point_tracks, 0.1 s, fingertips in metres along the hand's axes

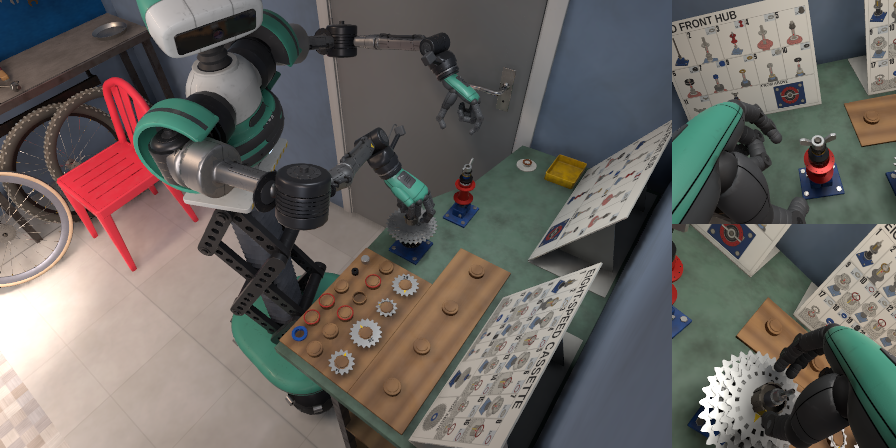R 198 -30 1148, 11 66 74, 82 36 -45, 42, tips 14 19 124, 24 75 125, 7 77 125, -10 40 66, -21 39 60. L 319 -249 1184, -10 90 43, -88 -28 38, 40, tips 15 -9 117, 15 -85 118, 6 -43 75, -9 -40 66, -21 -39 60. Base. Camera 995, -10 -66 -74
0: (413.5, 176.5, 1.059)
1: (401.9, 207.1, 1.162)
2: (423.7, 215.6, 1.134)
3 thumb: (0.014, 0.019, 0.124)
4 index: (0.024, 0.075, 0.125)
5 middle: (0.007, 0.077, 0.125)
6 ring: (-0.010, 0.040, 0.066)
7 little: (-0.021, 0.039, 0.060)
10: (466.6, 81.3, 1.133)
11: (445.2, 126.2, 1.196)
12: (467.9, 130.7, 1.172)
13 thumb: (0.015, -0.009, 0.117)
14 index: (0.015, -0.085, 0.118)
15 middle: (0.006, -0.043, 0.075)
16 ring: (-0.009, -0.040, 0.066)
17 little: (-0.021, -0.039, 0.060)
base: (0.000, 0.000, 0.000)

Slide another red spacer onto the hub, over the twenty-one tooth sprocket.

0: (413.4, 176.9, 1.062)
1: (401.8, 207.4, 1.164)
2: (423.7, 216.0, 1.136)
3 thumb: (0.015, 0.018, 0.124)
5 middle: (0.007, 0.076, 0.125)
10: (466.5, 81.3, 1.133)
11: (445.2, 126.2, 1.196)
12: (467.8, 130.7, 1.173)
13 thumb: (0.016, -0.009, 0.117)
14 index: (0.015, -0.084, 0.118)
16 ring: (-0.009, -0.040, 0.065)
